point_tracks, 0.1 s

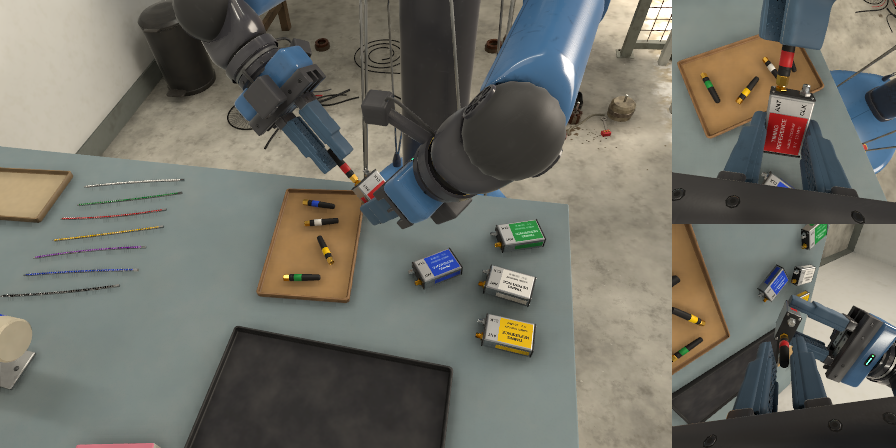R -3 -82 570, 65 76 8, 67 -52 -53, 17. L 59 -27 576, -35 20 92, 68 -62 39, 34. Camera 542, -12 -63 -77
0: (265.3, 74.8, 0.561)
1: (321.8, 162.8, 0.580)
2: (342.7, 144.1, 0.561)
10: (438.7, 170.7, 0.466)
11: (398.3, 187.3, 0.587)
12: (369.5, 214.3, 0.566)

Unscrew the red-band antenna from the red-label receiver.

0: (265.0, 74.2, 0.560)
1: (325.4, 159.4, 0.586)
2: (338.9, 146.6, 0.554)
10: (439.0, 170.8, 0.466)
11: (389.6, 195.6, 0.580)
12: (378.9, 205.6, 0.572)
